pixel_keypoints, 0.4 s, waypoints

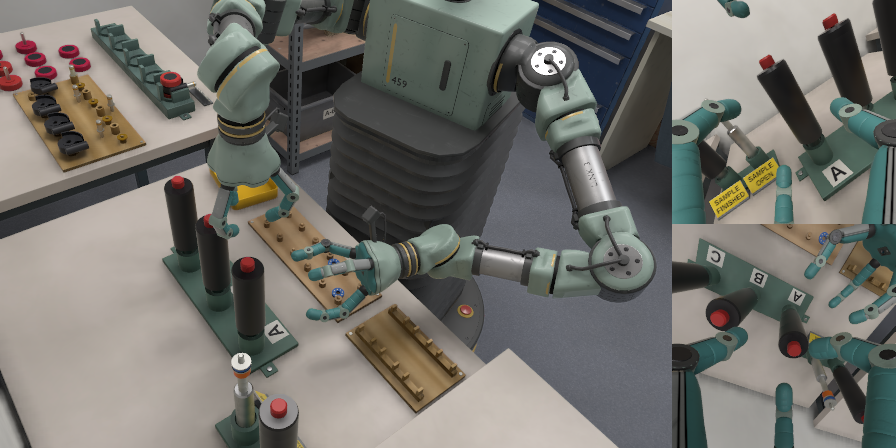R -129 -10 842, -7 72 70, 54 61 -58, 62, tips 0 -48 146, 29 17 136, -30 17 136. L -41 93 935, -94 19 -29, -34 -67 66, 95, tips 0 58 147, 47 -27 147, -47 -27 147. Base. Camera 871, 7 -72 -69

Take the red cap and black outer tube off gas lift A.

R406443498403517491419556506t500519486i493496496m508496496 L542559500462544502486626498t500499500i502499500m498499500 B500500500
